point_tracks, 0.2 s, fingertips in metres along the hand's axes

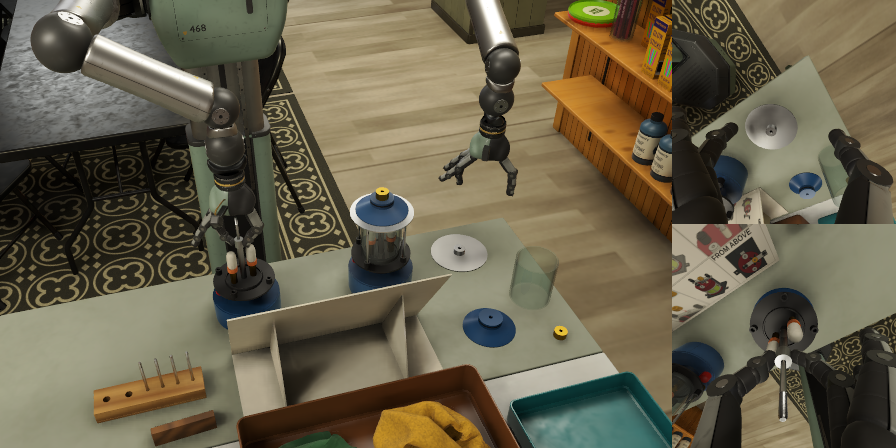R -205 33 1448, 2 78 63, -99 -9 15, 13, tips 0 -17 145, 23 88 140, 0 14 146, -23 88 140. L 363 -96 1674, 2 78 62, 92 23 -32, 106, tips 0 63 145, 23 -102 129, 0 -61 147, -23 -101 131. Base. Camera 1146, -2 -78 -63
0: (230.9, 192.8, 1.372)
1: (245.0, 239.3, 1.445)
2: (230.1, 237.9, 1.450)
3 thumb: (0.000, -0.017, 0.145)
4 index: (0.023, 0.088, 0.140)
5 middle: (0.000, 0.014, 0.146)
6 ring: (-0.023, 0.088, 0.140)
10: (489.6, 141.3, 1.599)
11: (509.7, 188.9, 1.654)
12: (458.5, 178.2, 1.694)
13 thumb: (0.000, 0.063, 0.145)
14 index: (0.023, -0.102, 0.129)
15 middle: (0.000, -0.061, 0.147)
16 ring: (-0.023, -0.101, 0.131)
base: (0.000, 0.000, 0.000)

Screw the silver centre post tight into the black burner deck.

0: (230.9, 192.6, 1.371)
1: (240.9, 240.3, 1.442)
2: (234.2, 236.5, 1.452)
3 thumb: (0.000, -0.002, 0.138)
4 index: (0.023, 0.081, 0.144)
5 middle: (0.000, -0.007, 0.137)
6 ring: (-0.023, 0.084, 0.143)
10: (489.4, 141.3, 1.599)
11: (509.5, 188.9, 1.654)
12: (458.4, 178.2, 1.694)
13 thumb: (0.000, 0.062, 0.145)
16 ring: (-0.023, -0.103, 0.128)
